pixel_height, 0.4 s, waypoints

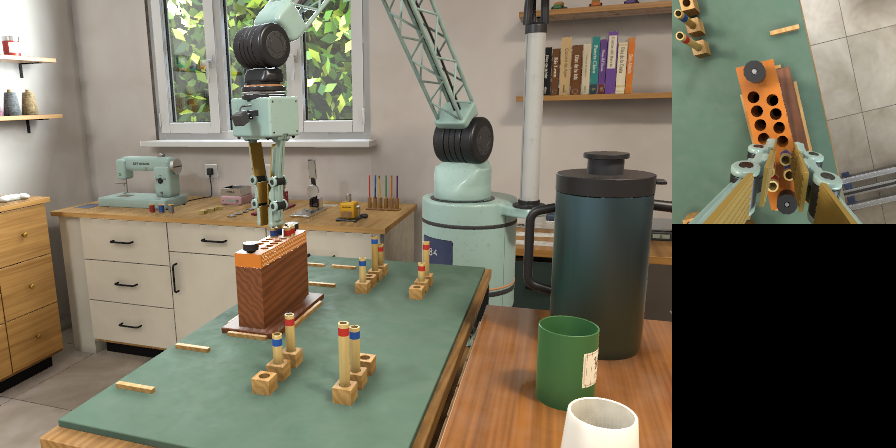R -145 228 1206, 0 100 -1, -75 0 66, 22. Base. Camera 453, -1 20 98, 100 3 0

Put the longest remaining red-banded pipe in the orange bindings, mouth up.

R289232216501468500507 B500500500
